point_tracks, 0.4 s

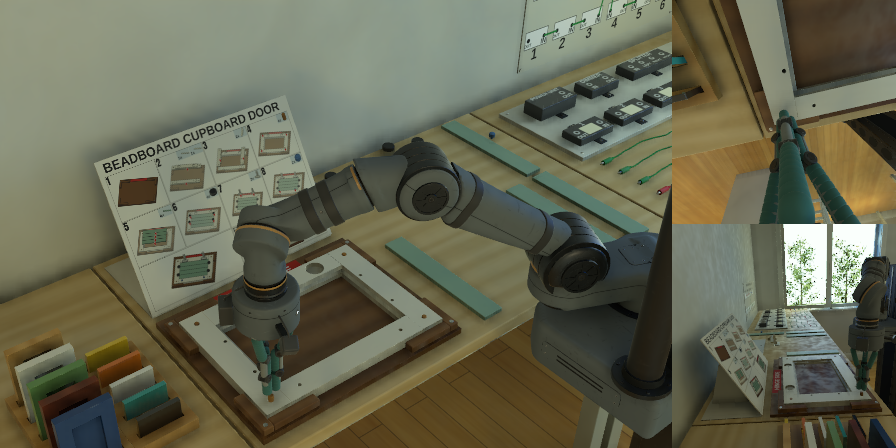R -106 255 1470, -1 81 58, 38 -54 75, 2. Base. Camera 1906, 0 -82 -58
0: (266.3, 326.9, 1.400)
1: (265.7, 387.7, 1.462)
2: (271.7, 378.4, 1.478)
base: (0.000, 0.000, 0.000)

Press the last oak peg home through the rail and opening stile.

0: (266.0, 332.4, 1.405)
1: (267.0, 392.5, 1.467)
2: (272.5, 383.9, 1.483)
